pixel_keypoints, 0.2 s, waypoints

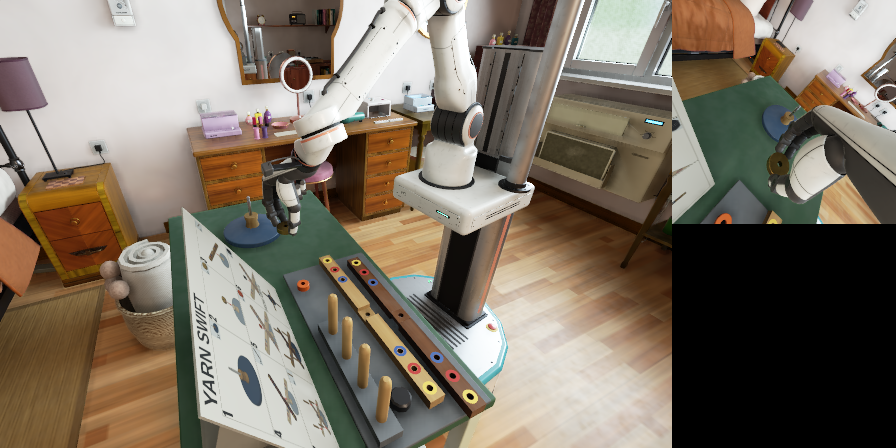R -128 -4 834, 1 85 52, -63 -40 67, 39, tips 22 34 177, 34 94 178, 9 94 178, -14 60 80, -31 60 72. Base. Camera 577, 0 -85 -53

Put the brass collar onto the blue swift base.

R433411532442480537433472524t500509498i499496499m500497499r500500500l501500500 B500500500
